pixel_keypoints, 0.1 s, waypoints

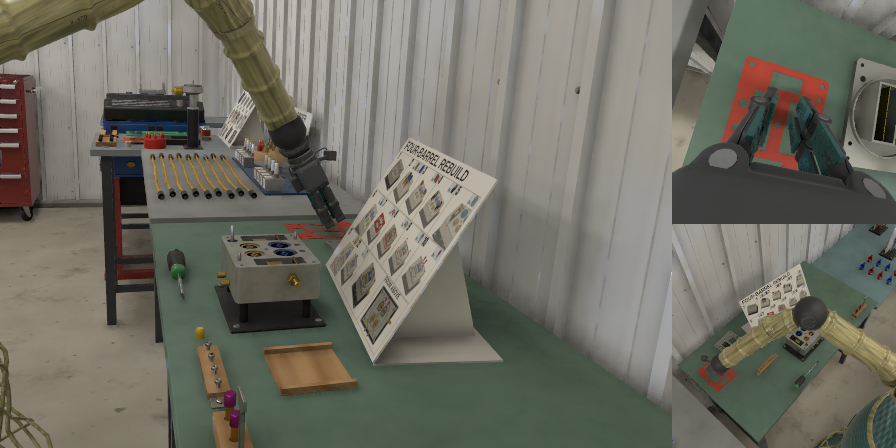R -13 -21 1544, 42 83 37, 30 25 -92, 27. Base. Camera 413, 6 -97 -26

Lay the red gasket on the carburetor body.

R472430501491489501497497501 B500500500
